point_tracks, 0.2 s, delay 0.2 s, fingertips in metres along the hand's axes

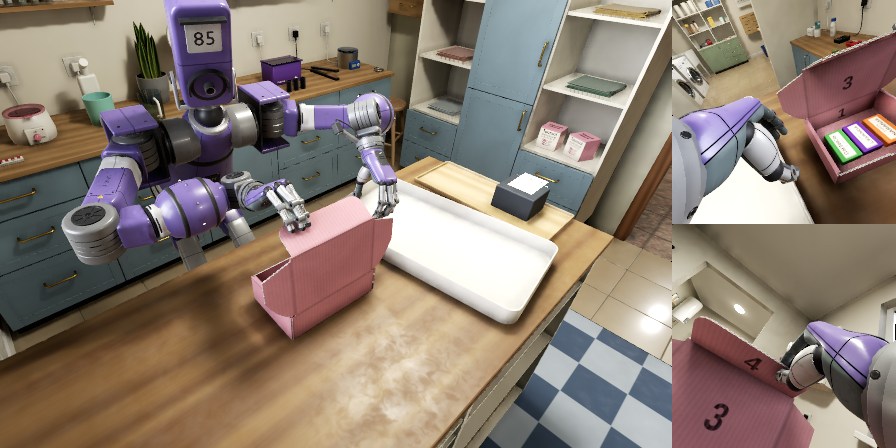R -64 1 746, 59 73 -34, 26 -57 -78, 0, tips 16 42 123, 21 53 125, 7 53 126, -14 54 123. L 75 -40 952, -25 88 41, -65 -47 60, 54, tips 15 -12 124, 21 -82 125, 4 -82 125, -12 -83 121. Base. Camera 685, 3 -80 -60
0: (267.4, 179.3, 0.787)
1: (300.1, 226.4, 0.754)
2: (302.1, 220.3, 0.739)
3 thumb: (0.016, 0.042, 0.123)
4 index: (0.021, 0.053, 0.125)
5 middle: (0.007, 0.053, 0.126)
6 ring: (-0.014, 0.054, 0.123)
10: (381.2, 159.5, 0.903)
11: (355.8, 199.7, 0.975)
12: (377.2, 213.3, 0.930)
13 thumb: (0.015, -0.012, 0.124)
14 index: (0.021, -0.082, 0.125)
15 middle: (0.004, -0.082, 0.125)
16 ring: (-0.012, -0.083, 0.121)
base: (0.000, 0.000, 0.000)

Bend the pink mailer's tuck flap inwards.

0: (268.3, 201.7, 0.826)
1: (302.0, 236.8, 0.765)
2: (302.3, 229.0, 0.752)
3 thumb: (0.021, 0.078, 0.101)
4 index: (0.019, 0.030, 0.113)
5 middle: (0.005, 0.037, 0.118)
6 ring: (-0.012, 0.045, 0.119)
10: (381.5, 159.9, 0.903)
11: (355.9, 200.0, 0.974)
12: (377.5, 213.8, 0.929)
